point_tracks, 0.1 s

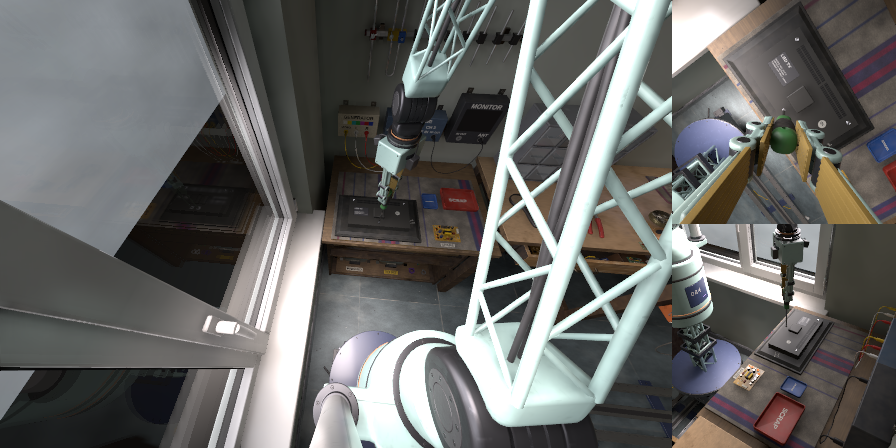R 187 -108 824, 0 54 84, 74 -57 36, 31. Camera 882, 0 -54 -84
0: (392.8, 169.4, 0.723)
1: (381.2, 197.3, 0.815)
2: (390.2, 190.1, 0.833)

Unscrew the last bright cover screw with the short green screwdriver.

0: (392.8, 169.2, 0.724)
1: (383.3, 194.3, 0.822)
2: (388.2, 192.7, 0.826)
